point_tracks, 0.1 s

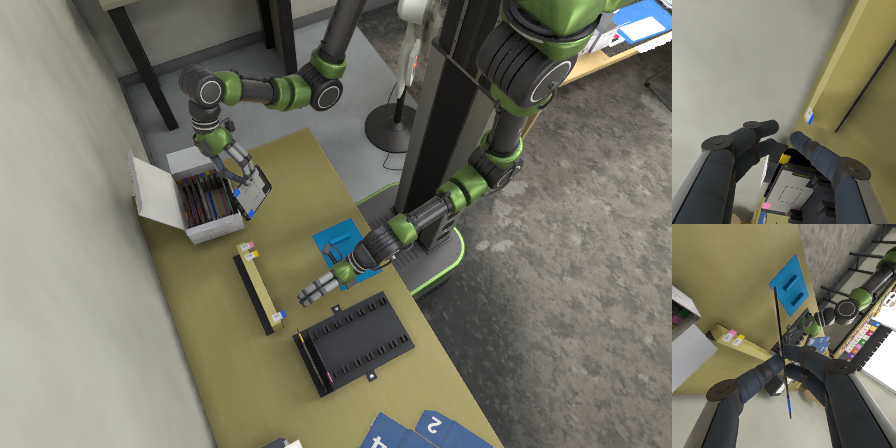R -223 -110 1076, 55 74 39, 79 -30 -53, 0, tips 0 -8 144, 12 6 146, -12 7 146. L -75 185 1096, -81 54 -23, -11 26 96, 12, tips 0 15 145, 12 -14 146, -12 -14 146. Base. Camera 1963, 0 -46 -89
0: (210.9, 137.7, 1.029)
1: (240.6, 179.4, 1.081)
2: (246.2, 176.5, 1.071)
3: (0.000, -0.008, 0.144)
4: (0.012, 0.006, 0.146)
5: (-0.012, 0.007, 0.146)
10: (343.7, 270.6, 1.124)
11: (304.4, 298.4, 1.112)
12: (304.9, 297.2, 1.081)
13: (0.000, 0.015, 0.145)
14: (0.012, -0.014, 0.146)
15: (-0.012, -0.014, 0.146)
base: (0.000, 0.000, 0.000)

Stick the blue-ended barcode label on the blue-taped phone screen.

3: (0.000, 0.007, 0.137)
4: (0.012, -0.006, 0.140)
5: (-0.012, -0.005, 0.140)
10: (343.6, 273.1, 1.134)
11: (304.0, 299.7, 1.120)
12: (304.2, 297.8, 1.089)
15: (-0.012, -0.014, 0.147)
